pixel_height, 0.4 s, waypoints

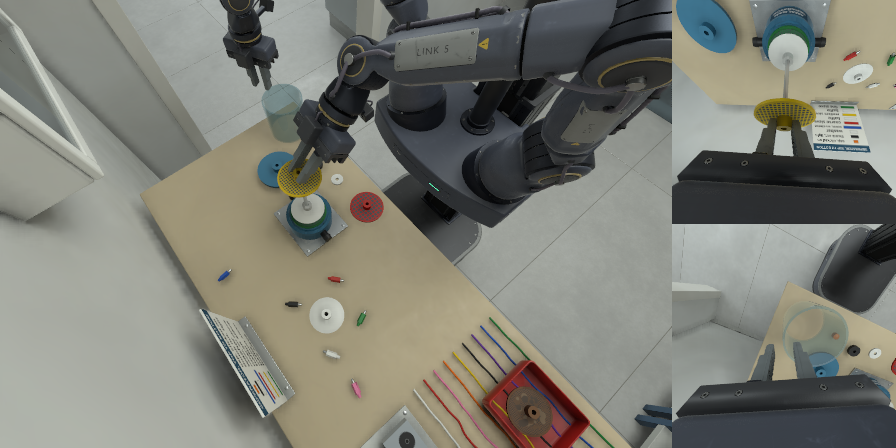R -208 594 652, 0 100 0, 92 0 -39, 26. L -85 515 331, -54 76 -35, 54 0 -84, 21. Base. Camera 746, -3 92 39, 100 3 0

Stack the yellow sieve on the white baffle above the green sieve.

R260081152500500500500 L299174220500500500479 B500500500
